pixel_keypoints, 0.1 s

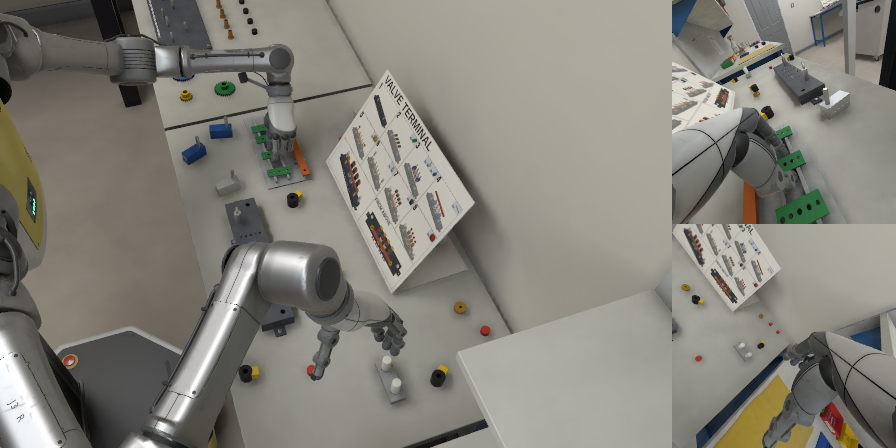R 21 188 923, -10 81 58, 83 -26 50, 104, tips 9 -10 133, 25 112 135, 6 113 135, -11 113 131. L -164 -184 1627, -21 66 72, -33 -74 58, 12, tips 15 -30 134, 17 -70 136, 7 -47 80, -11 -44 71. Base. Camera 1221, 2 -60 -80

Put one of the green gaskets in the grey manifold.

R523599500t500500500i500500500m500500500r500500500 L442338500435388497436396502t501489497i501511497m500500497r500500498 B500500500
